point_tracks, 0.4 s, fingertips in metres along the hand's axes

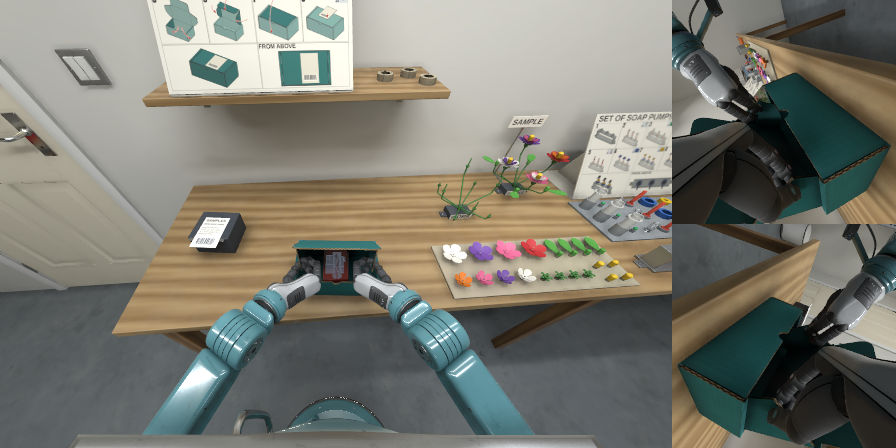R 88 99 547, 16 -42 89, -98 -14 12, 0, tips 16 39 123, 21 51 125, 5 51 121. L -83 100 550, -15 -42 90, -99 13 -11, 0, tips 16 -38 122, 21 -50 124, 5 -51 122. Base. Head 0 48. Camera 586, 0 -67 -74
0: (370.0, 298.9, 0.440)
1: (375.3, 264.2, 0.546)
2: (367.1, 262.9, 0.548)
3 thumb: (0.016, 0.039, 0.123)
4 index: (0.021, 0.051, 0.125)
5 middle: (0.005, 0.051, 0.121)
10: (302.4, 299.0, 0.442)
11: (297.1, 264.3, 0.549)
12: (305.3, 263.1, 0.551)
13 thumb: (0.016, -0.038, 0.122)
14 index: (0.021, -0.050, 0.124)
15 middle: (0.005, -0.051, 0.122)
base: (0.000, 0.000, 0.000)
head: (0.001, 0.836)

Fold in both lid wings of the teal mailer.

0: (369.2, 304.3, 0.449)
1: (374.6, 268.9, 0.555)
2: (366.6, 267.7, 0.557)
3 thumb: (0.020, 0.070, 0.106)
4 index: (0.018, 0.021, 0.107)
5 middle: (0.004, 0.048, 0.120)
10: (303.1, 303.9, 0.450)
11: (297.6, 268.6, 0.556)
12: (305.7, 267.4, 0.558)
13 thumb: (0.019, -0.069, 0.106)
14 index: (0.019, -0.023, 0.108)
15 middle: (0.005, -0.049, 0.121)
head: (0.000, 0.833)
